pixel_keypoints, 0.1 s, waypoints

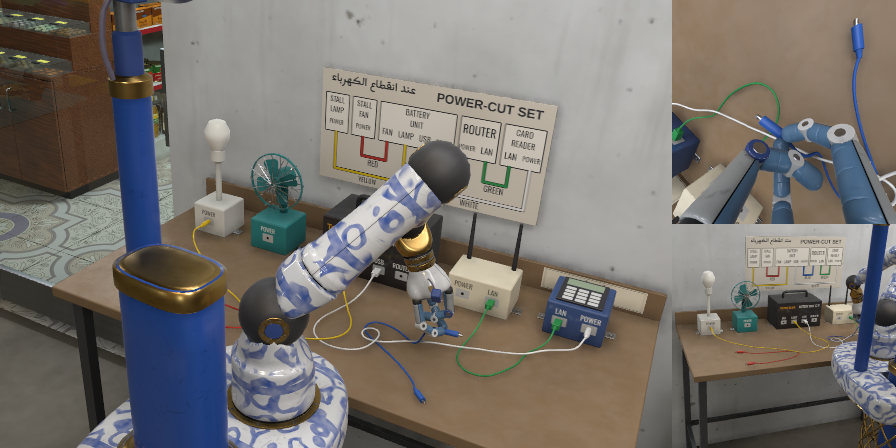R 220 220 1459, 33 91 24, -86 18 49, 14, tips 0 28 100, 9 1 135, -8 1 135. Base. Camera 894, 4 -90 -43

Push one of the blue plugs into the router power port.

R591573508613639529604643519t500500500i490499494m510498494 B500500500
